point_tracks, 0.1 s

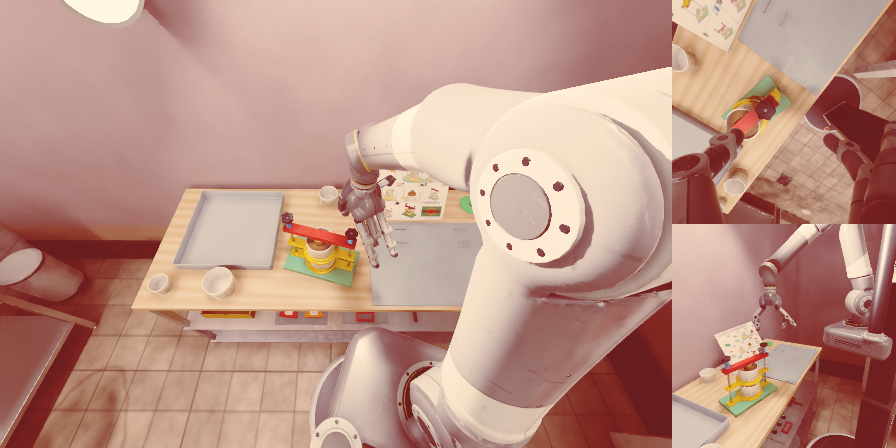R 63 8 732, 0 56 83, 51 71 -48, 108, tips 0 -66 176, 30 124 157, 0 65 178, -30 125 157. Base. Head 19 55. Camera 983, 0 -57 -82
0: (360.4, 199.1, 0.632)
1: (345.1, 210.4, 0.762)
2: (369.7, 242.1, 0.701)
3: (0.000, -0.066, 0.176)
4: (0.030, 0.124, 0.157)
5: (0.000, 0.065, 0.178)
6: (-0.030, 0.125, 0.157)
base: (0.000, 0.000, 0.000)
head: (0.339, 0.966)

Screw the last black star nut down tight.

0: (364.1, 203.4, 0.612)
1: (345.4, 215.7, 0.739)
2: (375.8, 246.4, 0.681)
3: (0.000, -0.067, 0.176)
4: (0.030, 0.125, 0.157)
